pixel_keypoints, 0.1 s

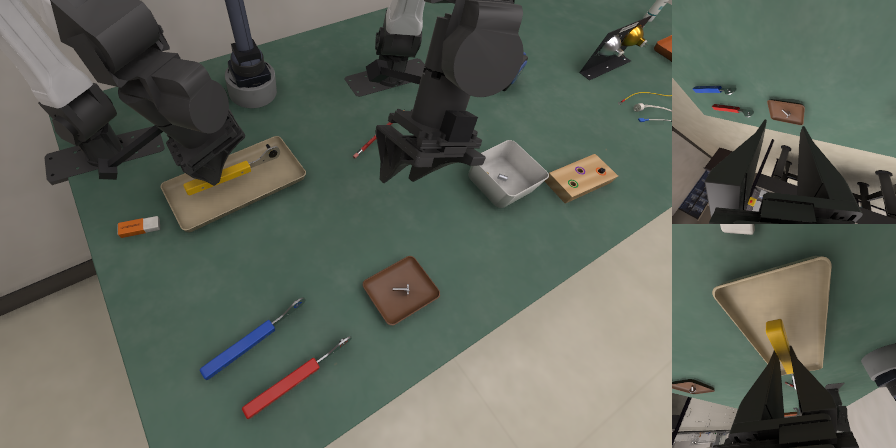R -203 -77 595, 30 31 90, -51 -75 42, 15. L 87 -70 509, -14 82 55, 93 -8 37, 44. Camera 1390, 6 -51 -86

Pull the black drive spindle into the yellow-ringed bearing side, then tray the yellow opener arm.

R320371502379434506373419498 L585292501581424500541427499
